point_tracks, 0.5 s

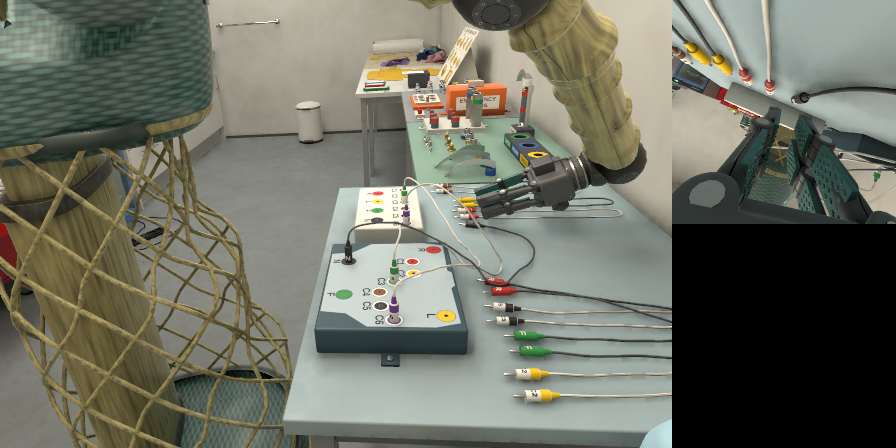R 299 -44 891, -88 31 36, -14 55 -82, 19. Base. Camera 424, -7 -90 -43
0: (551.3, 179.8, 0.848)
1: (485.8, 195.6, 0.907)
2: (488.4, 205.8, 0.875)
base: (0.000, 0.000, 0.000)

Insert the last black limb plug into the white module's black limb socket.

0: (554.2, 182.3, 0.845)
1: (488.5, 198.6, 0.906)
2: (490.4, 206.6, 0.871)
